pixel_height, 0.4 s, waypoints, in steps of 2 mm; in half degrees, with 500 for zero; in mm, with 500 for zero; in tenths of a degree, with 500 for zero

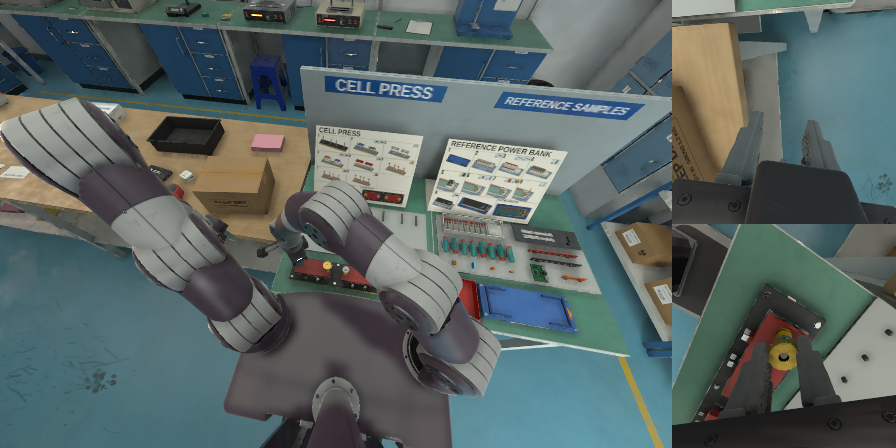R -131 725 302, 0 100 0, -53 0 85, 26. L -348 649 322, 12 98 13, -39 17 -91, 39. Base. Camera 1639, 0 85 53, 100 0 0

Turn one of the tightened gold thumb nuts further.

R297259457500559501513 L227244495 B500500500
